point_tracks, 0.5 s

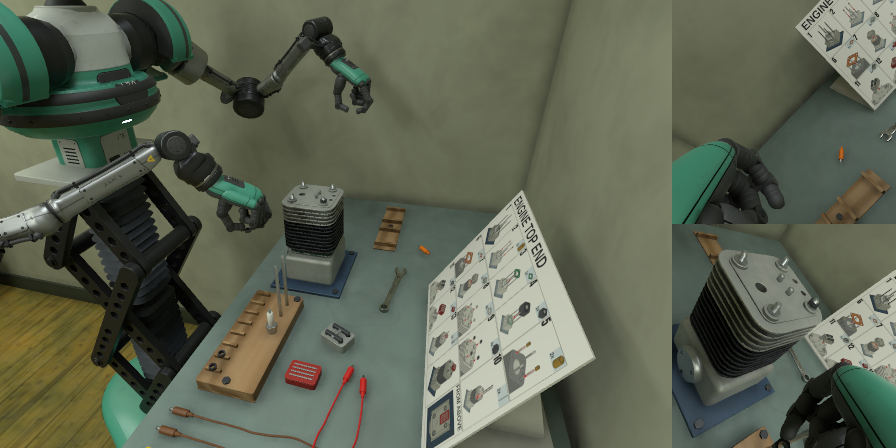R -176 16 782, 1 87 49, 97 -14 21, 2, tips 18 34 106, 18 58 108, 6 45 65, -10 42 57, -22 41 52. L 43 -284 999, 1 87 50, -89 -22 40, 10, tips 18 -29 106, 17 -64 108, 6 -43 74, -10 -40 66, -22 -39 59. Base. Camera 582, -1 -87 -49
0: (240.1, 176.0, 0.724)
1: (242.4, 231.9, 0.780)
2: (253.7, 230.3, 0.785)
3: (0.018, 0.034, 0.106)
4: (0.018, 0.058, 0.108)
5: (0.006, 0.045, 0.065)
6: (-0.010, 0.042, 0.057)
7: (-0.022, 0.041, 0.052)
10: (352.2, 63.5, 0.939)
11: (346.5, 112.6, 1.005)
12: (356.9, 113.8, 0.993)
13: (0.018, -0.029, 0.106)
14: (0.017, -0.064, 0.108)
15: (0.006, -0.043, 0.074)
16: (-0.010, -0.040, 0.066)
17: (-0.022, -0.039, 0.059)
base: (0.000, 0.000, 0.000)

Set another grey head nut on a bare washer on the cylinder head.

0: (276.0, 133.5, 0.780)
1: (276.4, 188.3, 0.837)
2: (285.5, 187.2, 0.841)
3: (0.018, 0.037, 0.104)
4: (0.020, 0.054, 0.106)
7: (-0.021, 0.041, 0.052)
10: (352.3, 63.6, 0.940)
11: (346.5, 112.7, 1.005)
12: (357.0, 113.9, 0.994)
15: (0.006, -0.044, 0.074)
17: (-0.021, -0.039, 0.059)
